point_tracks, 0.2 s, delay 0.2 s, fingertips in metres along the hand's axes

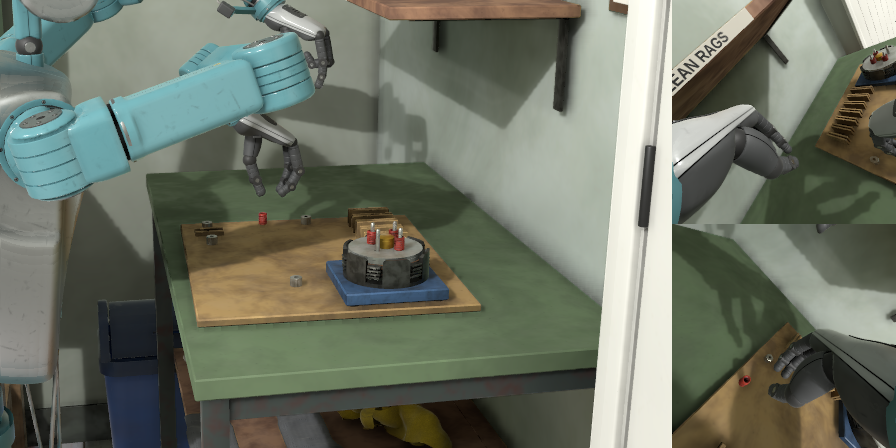R -106 -60 1831, -2 96 28, 96 -6 27, 19, tips 15 30 124, 24 64 125, 7 64 125. L -41 -243 1914, 16 96 24, -95 8 31, 1, tips 16 -35 124, 16 -59 125, 7 -43 74. Base. Camera 561, 1 -96 -29
0: (270.4, 114.2, 1.797)
1: (258.7, 187.2, 1.826)
2: (281.7, 186.0, 1.836)
3 thumb: (0.015, 0.030, 0.124)
4 index: (0.024, 0.064, 0.125)
5 middle: (0.007, 0.064, 0.125)
10: (299.6, 10.2, 1.885)
11: (305.3, 81.3, 1.917)
12: (316.8, 79.9, 1.911)
13 thumb: (0.016, -0.035, 0.124)
14 index: (0.016, -0.059, 0.125)
15 middle: (0.007, -0.043, 0.074)
base: (0.000, 0.000, 0.000)

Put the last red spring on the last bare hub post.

0: (259.8, 115.1, 1.822)
1: (248.4, 186.9, 1.853)
2: (271.4, 185.8, 1.862)
10: (299.3, 9.9, 1.885)
11: (305.0, 81.1, 1.917)
12: (316.8, 79.6, 1.911)
13 thumb: (0.016, -0.034, 0.124)
